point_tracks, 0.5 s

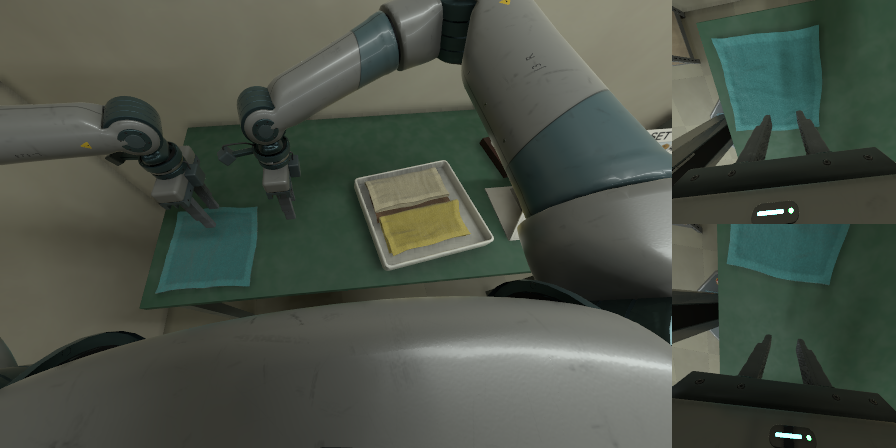R -120 -47 610, 1 51 86, -11 -86 50, 46. L -321 -26 599, 1 51 86, -12 -86 50, 46. Base. Head -7 63. Camera 652, 0 -45 -89
0: (279.0, 173.3, 0.506)
1: (289.3, 215.7, 0.593)
2: (288.9, 194.9, 0.626)
10: (182.9, 182.3, 0.496)
11: (211.7, 202.5, 0.616)
12: (207.8, 224.1, 0.583)
base: (0.000, 0.000, 0.000)
head: (-0.121, 1.100)

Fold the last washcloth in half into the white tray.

0: (225.8, 195.5, 0.487)
1: (244.1, 234.9, 0.577)
2: (246.8, 210.8, 0.609)
10: (126.0, 202.8, 0.480)
11: (167.4, 216.8, 0.602)
12: (160.3, 241.6, 0.569)
